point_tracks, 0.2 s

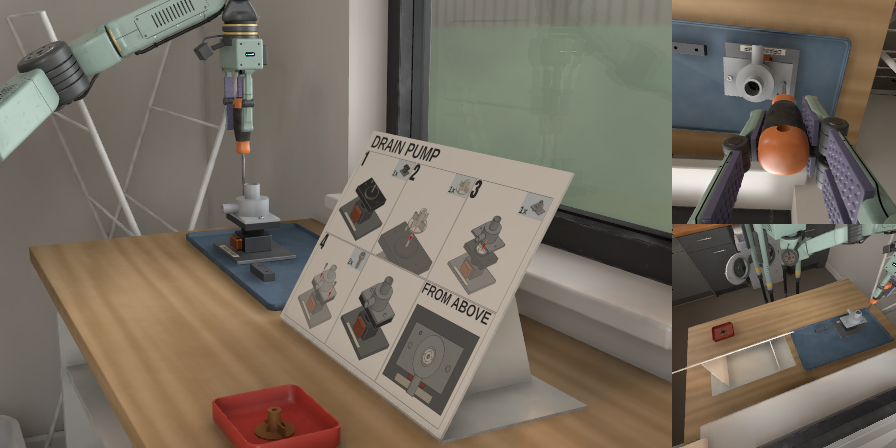R -172 -190 1561, 0 97 23, -49 -20 85, 31. Base. Camera 403, 0 -98 -22
0: (239.6, 52.9, 1.534)
1: (246.8, 120.8, 1.540)
2: (235.8, 118.2, 1.583)
base: (0.000, 0.000, 0.000)

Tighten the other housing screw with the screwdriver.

0: (240.3, 52.3, 1.536)
1: (244.2, 119.3, 1.554)
2: (239.5, 118.4, 1.570)
